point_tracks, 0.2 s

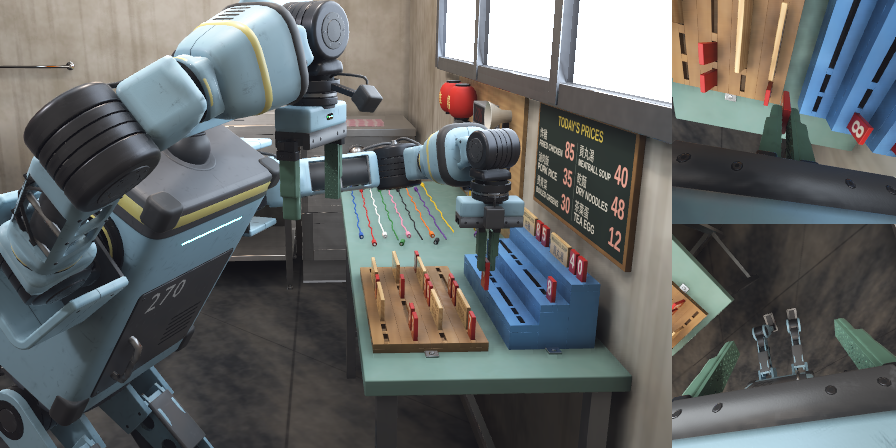R -29 -32 892, 1 96 27, -41 25 -88, 110. L 271 71 1254, 0 96 27, 100 -1 2, 7. Base. Camera 541, -1 -96 -27
0: (311.0, 103.8, 0.860)
1: (333.2, 187.7, 0.949)
2: (289.1, 209.7, 0.835)
10: (489.0, 197.8, 1.222)
11: (492.6, 262.4, 1.254)
12: (477.7, 262.5, 1.253)
base: (0.000, 0.000, 0.000)

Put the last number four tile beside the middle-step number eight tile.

0: (310.9, 103.3, 0.859)
1: (333.1, 187.3, 0.949)
2: (289.0, 209.3, 0.834)
10: (517.0, 194.2, 1.234)
11: (518.3, 258.2, 1.267)
12: (507.4, 258.4, 1.266)
